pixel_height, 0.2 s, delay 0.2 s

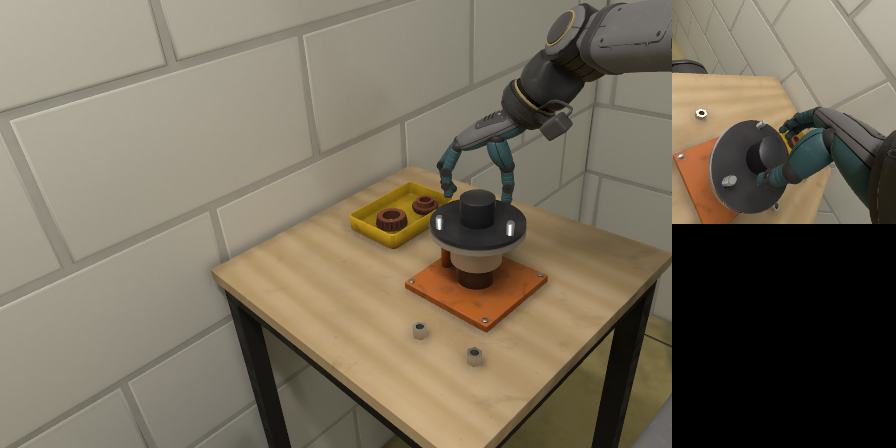R 145 350 631, -1 100 1, -88 -1 47, 61, tips 13 2 105, 20 76 106, 6 75 106. Base. Camera 504, -6 51 86, 99 12 0

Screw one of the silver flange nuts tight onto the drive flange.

R477178172500500500503t500499500i500502500m499501500 B500500500
